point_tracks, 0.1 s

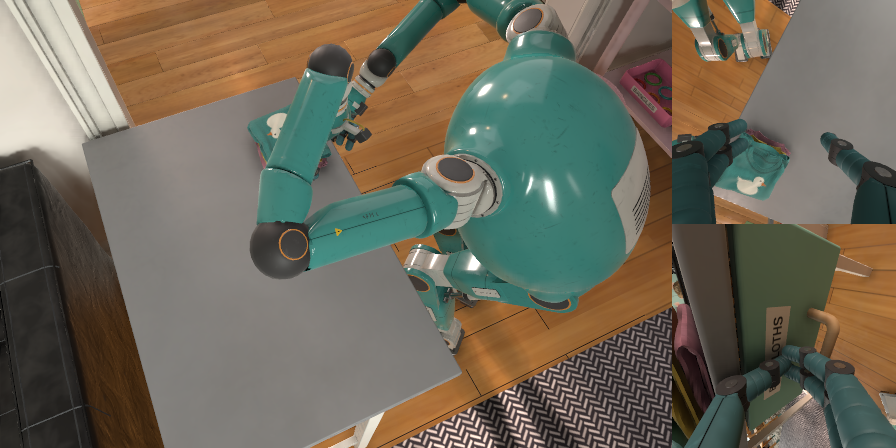R -30 -235 1403, -62 73 29, 47 6 88, 0, tips 0 -1 144, 12 6 146, -12 6 146. L -12 -132 1040, -1 50 87, -61 68 -40, 80, tips 0 49 146, 12 -48 146, -12 -48 147. Base. Camera 1740, 2 -50 -87
0: (352.0, 98.5, 1.369)
1: (321.8, 133.7, 1.394)
2: (325.4, 135.3, 1.412)
3: (0.000, -0.001, 0.144)
4: (0.012, 0.006, 0.146)
5: (-0.012, 0.006, 0.146)
10: (329.1, 115.1, 0.936)
11: (313.0, 172.5, 1.020)
12: (344.1, 140.3, 1.060)
13: (0.000, 0.049, 0.146)
14: (0.012, -0.048, 0.146)
15: (-0.012, -0.048, 0.147)
base: (0.000, 0.000, 0.000)

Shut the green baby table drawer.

0: (355.4, 95.7, 1.368)
1: (321.4, 129.4, 1.376)
2: (332.1, 134.0, 1.428)
3: (0.000, -0.032, 0.148)
4: (0.012, 0.036, 0.149)
5: (-0.012, 0.035, 0.149)
10: (329.0, 115.0, 0.936)
11: (311.3, 174.1, 1.018)
12: (345.5, 138.7, 1.062)
13: (0.000, 0.054, 0.146)
14: (0.012, -0.053, 0.146)
15: (-0.012, -0.053, 0.147)
